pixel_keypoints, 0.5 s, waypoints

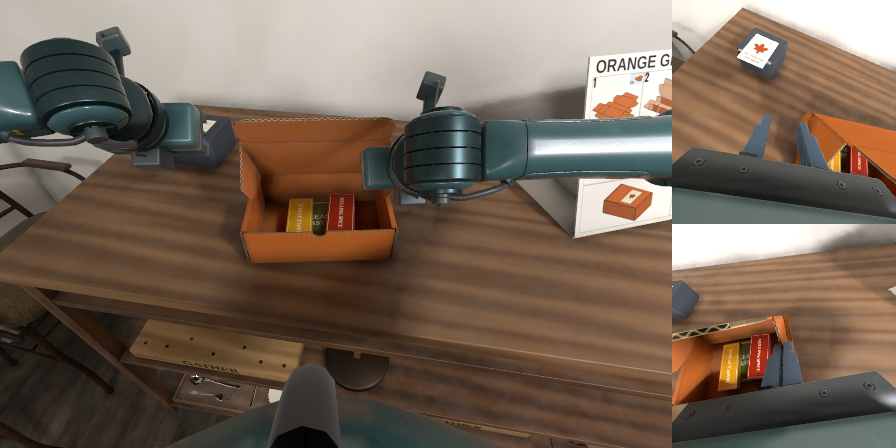R 84 -72 489, -3 -6 100, 100 -5 3, 2. L -217 -110 478, -3 0 100, 100 -3 3, 36. Base. Head -4 45. Camera 444, 0 -71 -71

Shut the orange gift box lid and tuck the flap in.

R576413501548427501560426500 L359263678404337631371338632 B500500500
